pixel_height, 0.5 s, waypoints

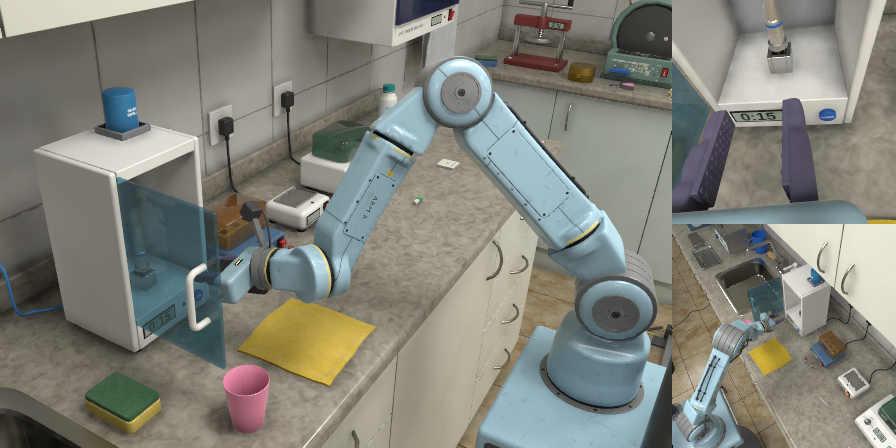R -179 572 928, -88 21 43, 43 -7 90, 36. Base. Camera 724, 1 47 88, 100 -3 0

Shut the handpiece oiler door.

R264273183512526491500 B500500500
